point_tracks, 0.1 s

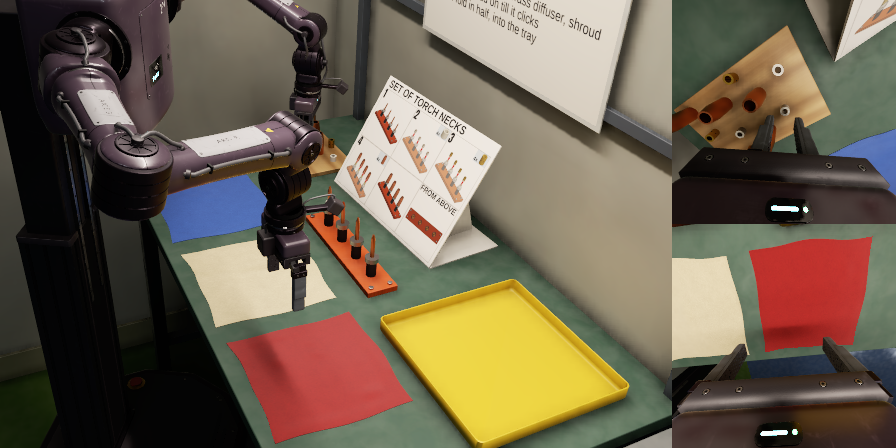R -88 103 1323, -3 84 54, 41 51 -76, 110. L -75 -228 1981, -4 84 55, -18 53 -83, 28. Base. Camera 970, 3 -84 -54
0: (284.1, 224.6, 1.258)
1: (271.4, 262.0, 1.372)
2: (298.3, 304.4, 1.274)
10: (307.2, 92.8, 1.915)
11: (304.2, 139.8, 1.961)
12: (308.2, 131.7, 2.001)
base: (0.000, 0.000, 0.000)

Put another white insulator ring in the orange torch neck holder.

0: (284.1, 224.7, 1.258)
1: (271.4, 262.0, 1.372)
2: (298.3, 304.4, 1.274)
10: (307.0, 101.5, 1.927)
11: (304.3, 147.9, 1.973)
12: (308.2, 139.6, 2.013)
